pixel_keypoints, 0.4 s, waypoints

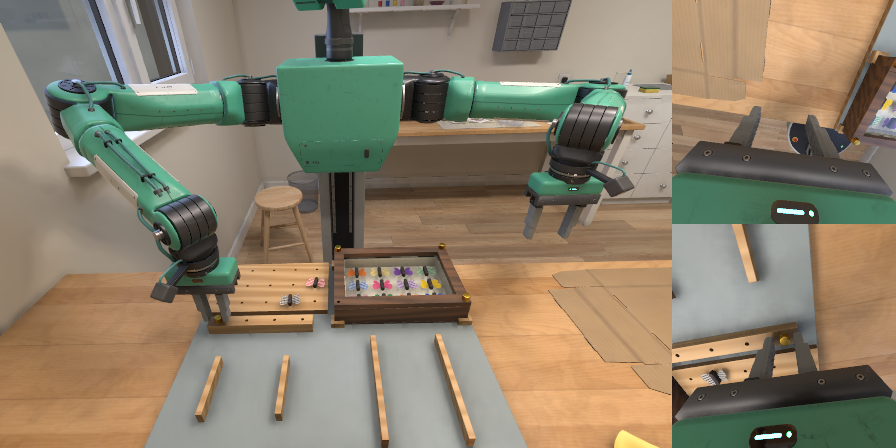R -230 173 614, 3 84 54, -100 2 2, 26. L 424 15 641, 3 84 54, -100 3 2, 60. Base. Camera 528, -3 -85 -53

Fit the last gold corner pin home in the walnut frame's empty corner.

R365565509392636508370636507 L729428500 B500500500
